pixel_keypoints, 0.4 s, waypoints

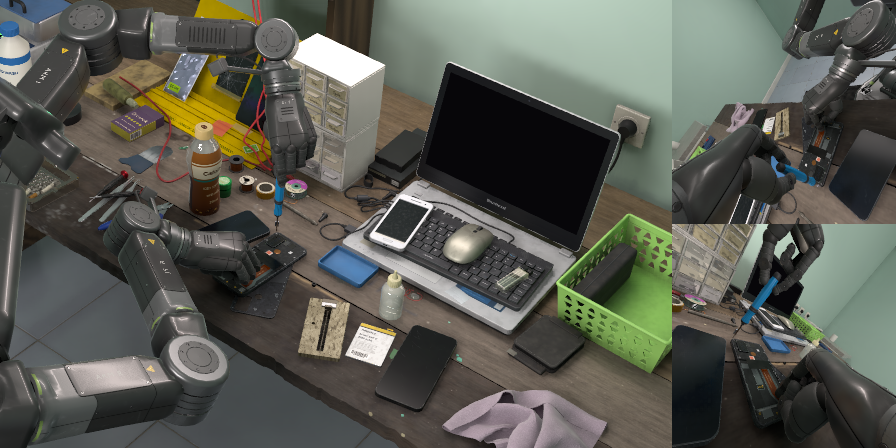R -153 89 1851, 34 64 69, 93 -35 -13, 0, tips 21 44 80, 17 49 125, 6 43 74, -10 40 66, -22 38 60. L -92 -81 1868, -3 77 64, -24 -62 75, 3, tips 16 -34 124, 16 -59 126, 7 -45 62, -10 -43 56, -22 -42 51. Camera 1264, 7 -77 -63

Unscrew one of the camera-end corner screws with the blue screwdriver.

R377510500t500500500i500499500m500500500r500500500l500500501 L442331504443419500445428502t502486495i502513495m500501501r500500500l500500500
